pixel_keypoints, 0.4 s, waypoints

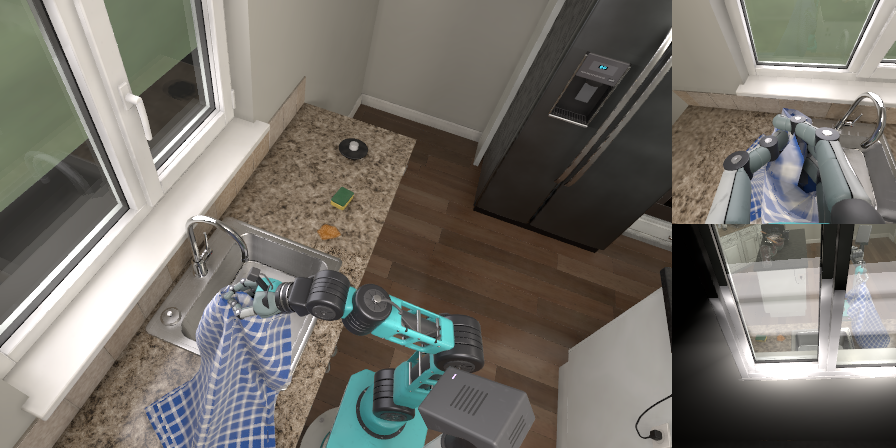R -216 160 889, -89 12 43, 19 -77 60, 1, tips 0 -3 119, 19 -3 118, 0 13 124, -19 5 122. Camera 1364, 12 -61 -79

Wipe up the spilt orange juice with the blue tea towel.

R467559475417557483420549479t500516489i500501501m500484493r500490495
